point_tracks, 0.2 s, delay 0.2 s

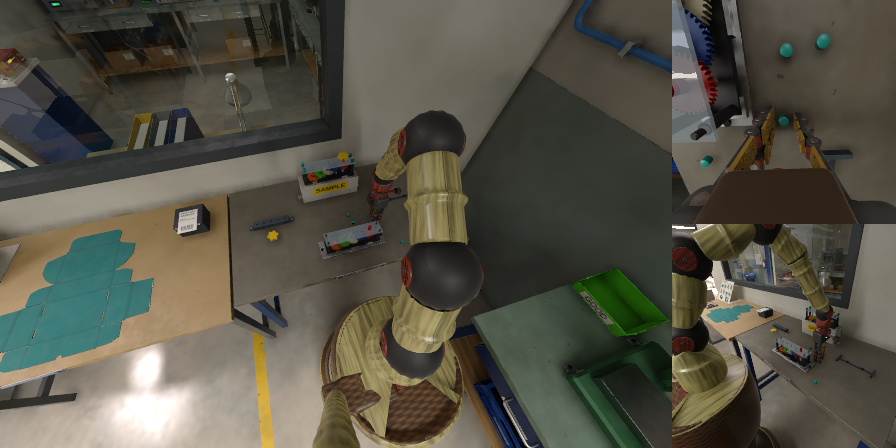R 177 -33 1053, 0 54 84, -28 -81 52, 30. Base. Camera 891, 0 -54 -84
0: (376.7, 200.0, 0.952)
1: (374.7, 220.3, 1.040)
2: (370.8, 211.9, 1.066)
base: (0.000, 0.000, 0.000)

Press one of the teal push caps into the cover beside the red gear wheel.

0: (376.7, 200.1, 0.953)
1: (373.5, 217.9, 1.048)
2: (371.9, 214.5, 1.059)
